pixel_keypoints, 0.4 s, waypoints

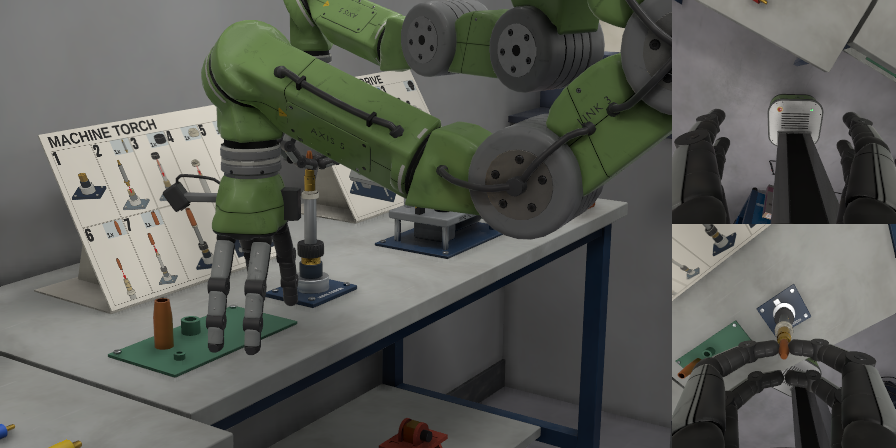R -35 -87 1754, 1 97 25, 92 -10 38, 7, tips 18 -11 131, 18 12 131, -18 8 131, -18 -8 131. L -83 93 1148, 1 97 25, 21 -24 95, 126, tips 18 74 147, 18 -74 147, -18 -74 147, -18 74 147. Base. Camera 1363, -1 -97 -25

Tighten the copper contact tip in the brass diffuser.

R476303500471417501483416499t500510493i500483489m500486490r500514490 L416464500438602500398670500
